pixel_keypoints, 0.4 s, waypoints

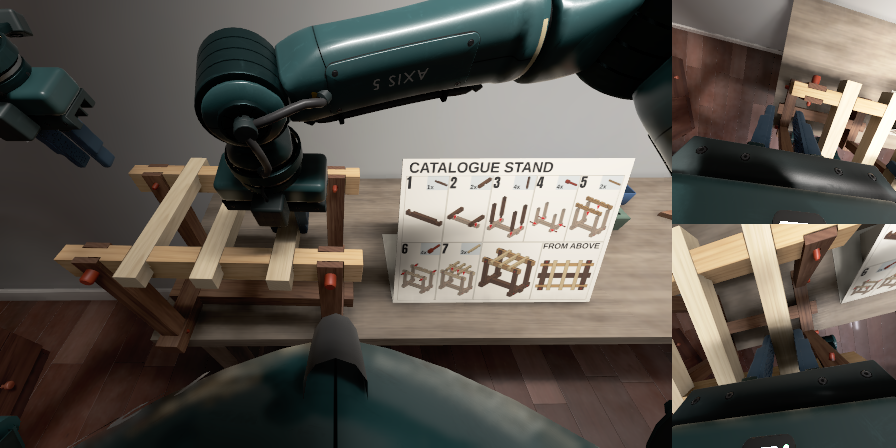R -65 -1 386, 1 46 89, 100 3 -3, 28. L -350 -96 396, 0 45 89, 100 0 0, 26. Base. Head 0 48. Camera 1357, 0 -67 -74

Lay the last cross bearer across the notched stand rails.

R434418506425498505481500503 L167283501274398501239398501 B500500500 E500499
